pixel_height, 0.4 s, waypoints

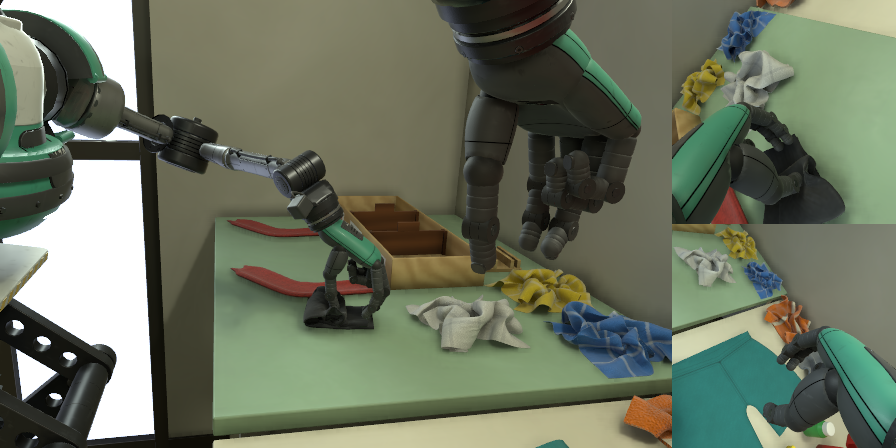R 122 99 339, -1 100 1, 78 0 63, 49, tips 15 15 125, 23 79 126, 6 79 126, -10 40 66, -22 39 59. L 38 344 783, -8 100 0, -99 -8 9, 35, tips 15 -22 125, 24 -72 125, 7 -72 126, -10 -40 66, -22 -39 59. Base. Camera 377, 1 26 97, 100 -4 0

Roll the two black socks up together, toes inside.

R514241278500500500500t500500500m500500500r500500500l500499499 L350301040500500499501t500500500i500501500m500501500r500500499l500500500 B500500500
